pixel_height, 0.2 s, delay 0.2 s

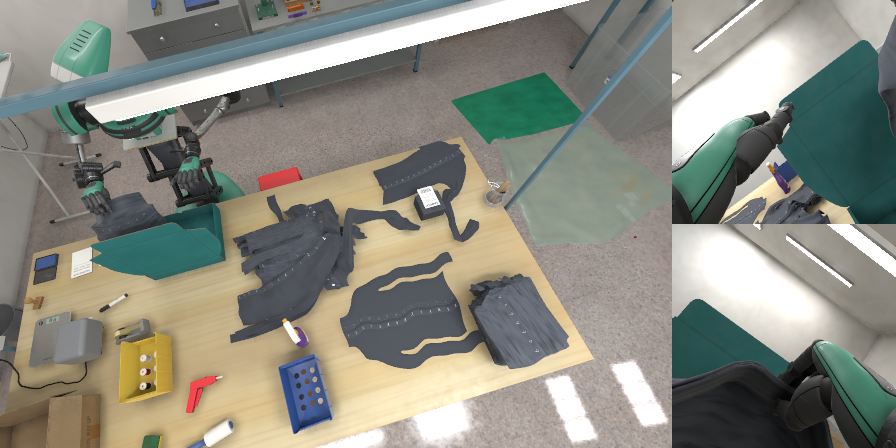R -995 1034 596, 34 62 -71, 28 -79 -55, 7, tips 15 25 124, 21 47 124, 4 47 123, -13 48 121, -27 49 109. L -714 1097 727, 6 70 -71, -6 71 70, 0, tips 64 -95 79, 23 -80 105, 5 -84 111, -13 -79 106, -32 -68 91. Base. Camera 1450, -7 90 44, 100 8 0

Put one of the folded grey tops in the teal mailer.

R129214381501509500493t503539484i497475484m502489493r500497498l500500500 L190188352500500500500t499500500i500499500m500500500r500500500 B500500500
